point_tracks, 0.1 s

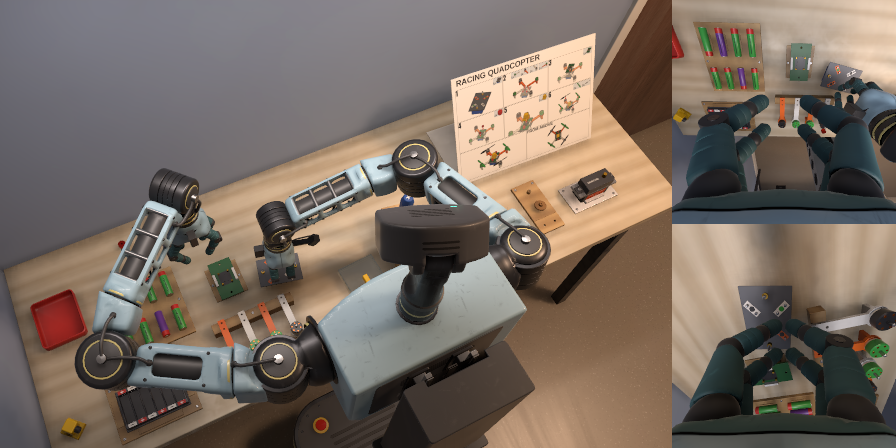R -129 103 1522, -3 48 88, 23 86 -46, 3, tips 19 -9 131, 19 9 131, -19 9 131, -19 -9 131. L -290 48 1340, -3 48 88, 90 -38 24, 31, tips 19 24 131, 19 -23 131, -19 -23 131, -19 24 131. Base. Camera 1477, 3 -48 -88
0: (277.1, 243.9, 1.417)
1: (278.6, 262.9, 1.527)
2: (280.5, 271.5, 1.517)
3: (0.019, -0.009, 0.131)
4: (0.019, 0.009, 0.131)
5: (-0.019, 0.009, 0.131)
6: (-0.019, -0.009, 0.131)
10: (183.3, 217.8, 1.235)
11: (205.2, 241.6, 1.346)
12: (181.6, 251.2, 1.334)
13: (0.019, 0.024, 0.131)
14: (0.019, -0.023, 0.131)
15: (-0.019, -0.023, 0.131)
16: (-0.019, 0.024, 0.131)
base: (0.000, 0.000, 0.000)

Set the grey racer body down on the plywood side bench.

0: (276.8, 243.2, 1.421)
1: (276.4, 253.0, 1.542)
2: (282.2, 280.1, 1.509)
3: (0.019, -0.040, 0.131)
4: (0.019, 0.040, 0.131)
5: (-0.019, 0.039, 0.131)
6: (-0.019, -0.039, 0.131)
10: (183.5, 217.9, 1.234)
11: (205.3, 241.6, 1.346)
12: (181.7, 251.2, 1.333)
14: (0.019, -0.024, 0.131)
15: (-0.019, -0.024, 0.131)
